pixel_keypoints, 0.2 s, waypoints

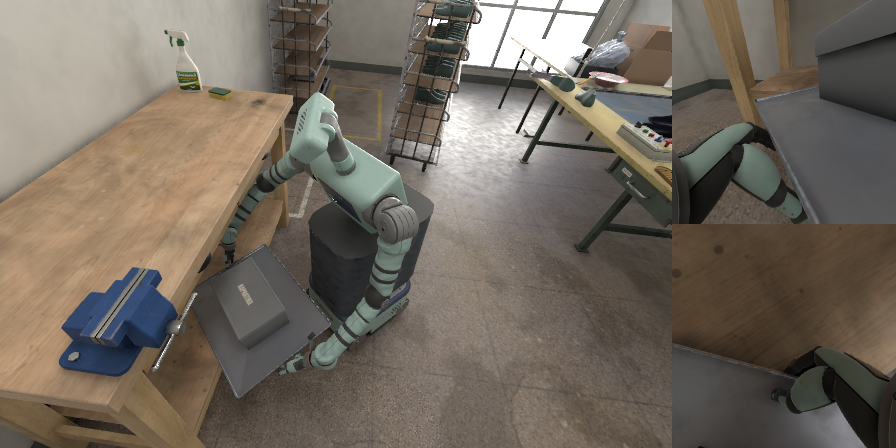R -517 224 1486, 2 98 -20, -9 20 98, 0, tips 13 38 103, 18 50 104, 3 48 103. L -188 543 1226, -40 23 89, 79 -41 46, 81, tips 13 11 103, 17 -80 106, 3 -90 105. Camera 1490, 7 -74 -67

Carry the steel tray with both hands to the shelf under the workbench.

R393531497392568498393568498t502523488i498476487m501484489 L459710499462693497442713502t500499500i502501501m500499500
